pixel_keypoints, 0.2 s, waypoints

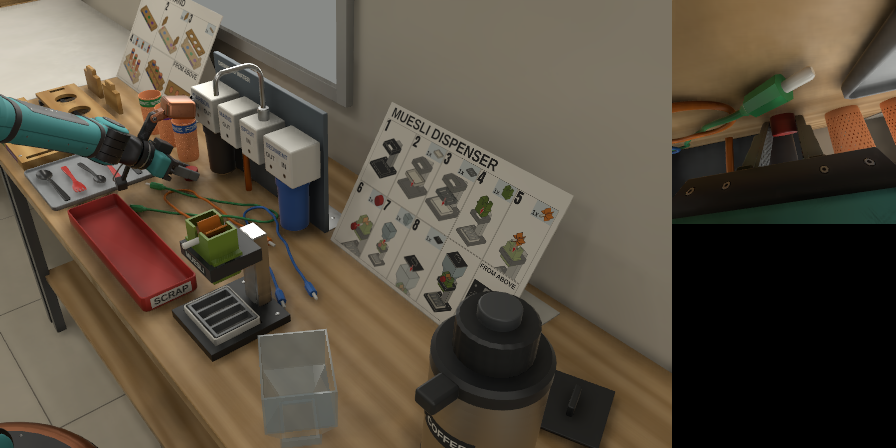R -339 -120 1596, 62 23 75, -62 -45 64, 32. Base. Camera 835, 0 -82 -57

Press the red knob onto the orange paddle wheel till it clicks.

R308384484356414487347402483 B500500500
